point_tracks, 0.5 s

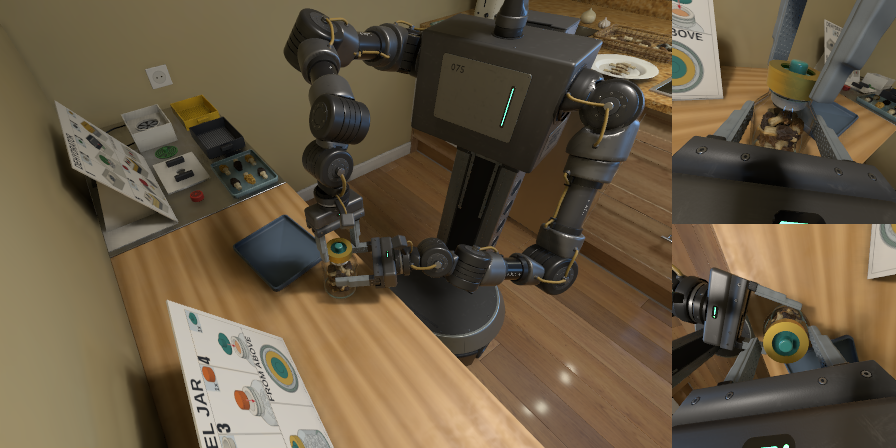R 9 52 780, 12 78 62, -85 40 -35, 67. L 12 95 824, -99 10 11, 1 -70 71, 80. Base. Camera 1585, -4 -71 -70
0: (332.3, 201.6, 0.706)
1: (355.6, 238.5, 0.795)
2: (321.7, 255.7, 0.765)
10: (393.0, 259.7, 0.810)
11: (340.1, 248.0, 0.859)
12: (340.2, 282.5, 0.789)
base: (0.000, 0.000, 0.000)

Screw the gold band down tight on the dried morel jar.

0: (336.4, 206.3, 0.697)
1: (355.3, 239.0, 0.797)
2: (321.6, 256.2, 0.766)
10: (392.8, 260.7, 0.811)
11: (339.9, 250.8, 0.856)
12: (340.0, 281.9, 0.792)
